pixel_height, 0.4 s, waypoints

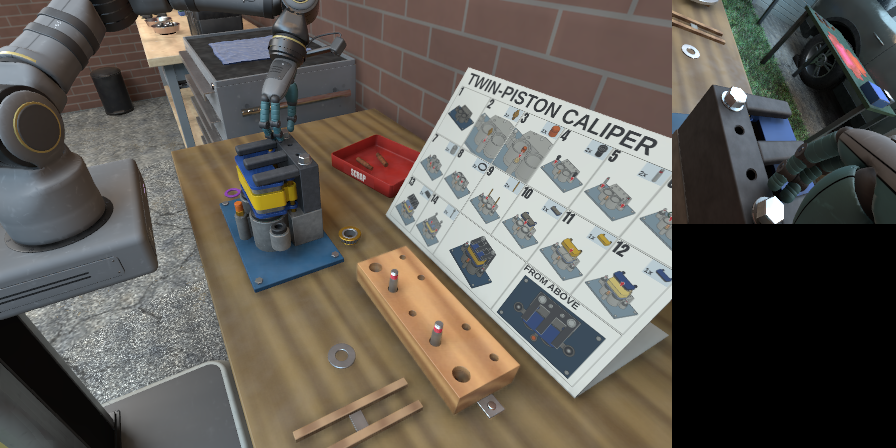R -101 280 632, 0 100 0, -47 0 -88, 29, tips 13 18 104, 20 60 106, 6 61 105. Base. Camera 457, -2 62 79, 100 3 0

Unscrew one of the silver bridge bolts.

R283129178500500500492t500505500i500494500m500495500 B500500500
